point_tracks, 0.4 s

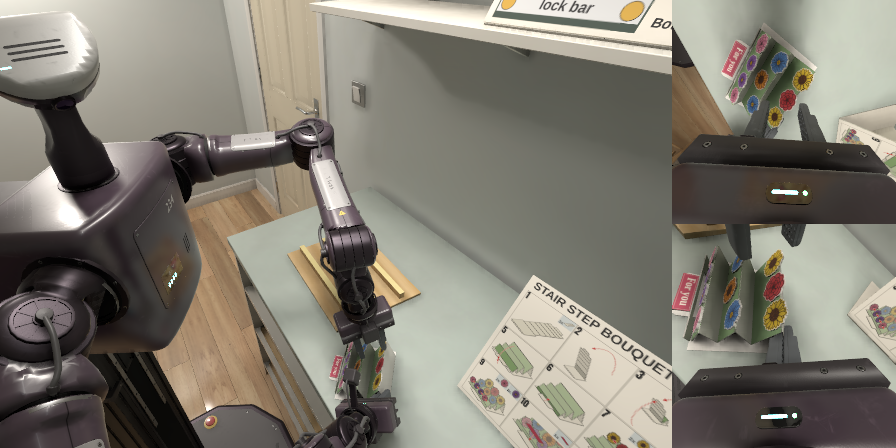R 103 367 785, 45 4 89, 87 -23 -43, 0. L 77 267 794, 22 79 58, 94 -34 10, 39. Base. Camera 787, -4 -81 -59
0: (361.3, 419.5, 0.678)
1: (378.8, 395.3, 0.789)
2: (387.7, 395.0, 0.780)
10: (360.7, 310.7, 0.724)
11: (383.1, 341.7, 0.797)
12: (357.9, 351.8, 0.791)
base: (0.000, 0.000, 0.000)

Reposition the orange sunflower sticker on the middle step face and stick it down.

0: (361.4, 419.0, 0.679)
1: (378.6, 395.6, 0.790)
2: (387.4, 395.2, 0.782)
10: (360.4, 310.6, 0.725)
11: (373.8, 337.3, 0.812)
12: (355.2, 354.8, 0.784)
